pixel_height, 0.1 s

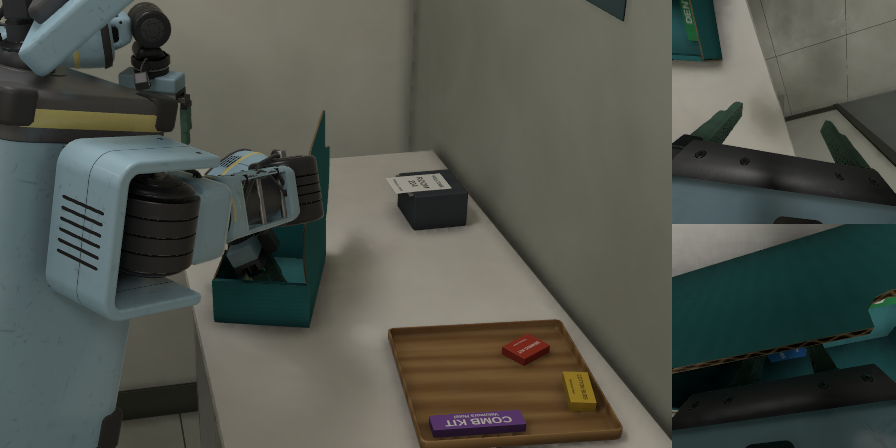R -93 917 1616, 46 89 -5, 11 0 99, 53. L -330 727 1869, -1 100 0, -96 -1 27, 110. Base. Camera 937, 0 44 90, 100 -1 0

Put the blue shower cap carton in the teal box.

R278291021500500500514 L154134210 B500500500
